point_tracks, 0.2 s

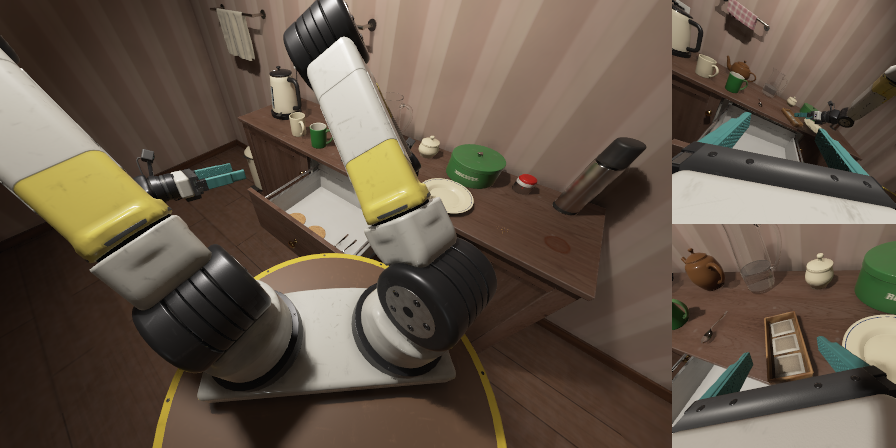R 223 -198 879, 17 -16 97, 98 16 -14, 110. L -291 -149 656, 78 -36 52, 62 32 -71, 110. Camera 1400, 0 -67 -75
0: (396.5, 168.8, 0.762)
1: (376.5, 168.8, 0.888)
2: (411.2, 173.1, 0.869)
10: (185.4, 182.0, 0.594)
11: (240.0, 174.6, 0.609)
12: (225.8, 167.0, 0.702)

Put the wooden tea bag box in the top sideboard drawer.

0: (395.6, 169.5, 0.796)
1: (376.5, 169.4, 0.922)
2: (409.9, 173.5, 0.903)
10: (185.5, 182.0, 0.594)
11: (240.1, 174.6, 0.610)
12: (225.8, 167.0, 0.702)
